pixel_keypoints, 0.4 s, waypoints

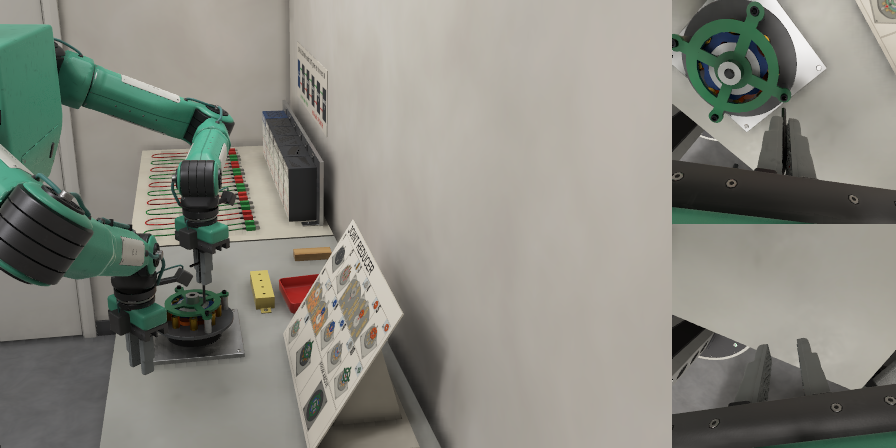R -342 244 1340, -2 93 37, 74 27 -62, 26. L -266 107 1535, -2 93 37, 77 25 -59, 5. Base. Camera 843, 1 -93 -37

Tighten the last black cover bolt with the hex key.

R301614500 L368508508373591509367587507 B500500500
